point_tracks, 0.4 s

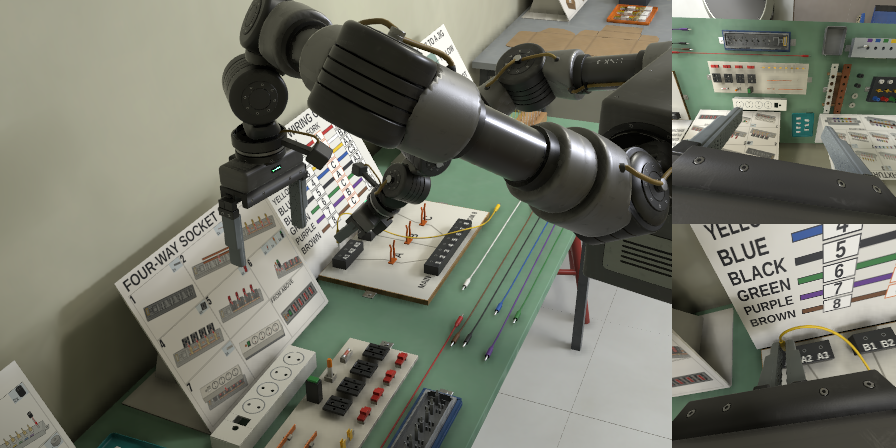R 14 22 1812, -60 49 64, 45 -46 77, 7. L -89 17 1138, 5 87 49, -62 41 -67, 110. Base. Camera 998, -5 -87 -49
0: (377.3, 205.2, 1.735)
1: (338.7, 236.5, 1.801)
2: (344.5, 230.5, 1.823)
10: (260.0, 153.7, 1.080)
11: (234.1, 257.1, 1.095)
12: (299.8, 215.9, 1.182)
base: (0.000, 0.000, 0.000)

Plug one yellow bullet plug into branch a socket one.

0: (377.6, 213.8, 1.746)
1: (339.9, 244.0, 1.814)
2: (344.1, 239.4, 1.830)
10: (260.1, 153.6, 1.080)
11: (234.2, 257.0, 1.095)
12: (299.9, 215.8, 1.182)
